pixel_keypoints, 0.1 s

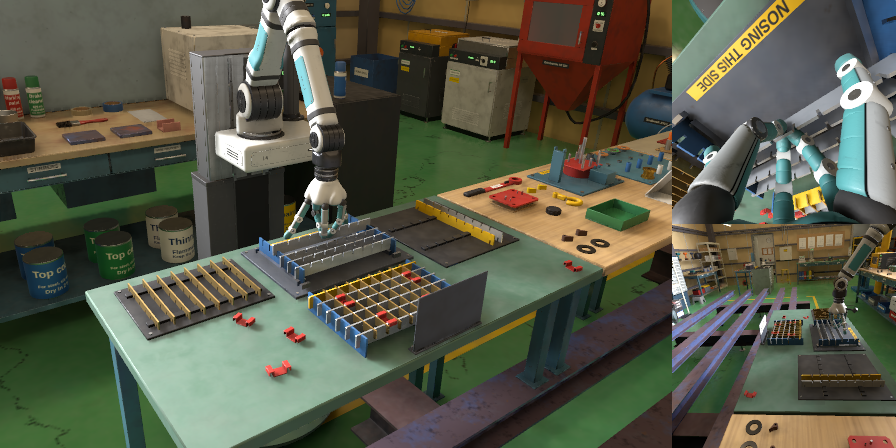R -30 21 1510, -4 92 40, 59 34 -73, 2, tips 0 -8 146, 89 -29 145, 6 7 147, -6 7 147, -95 -31 143. Base. Camera 703, 3 -91 -41

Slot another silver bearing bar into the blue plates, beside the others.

R489449501486511499489515503t500510494i500500500m493491493r508490492l495498496 B500500500
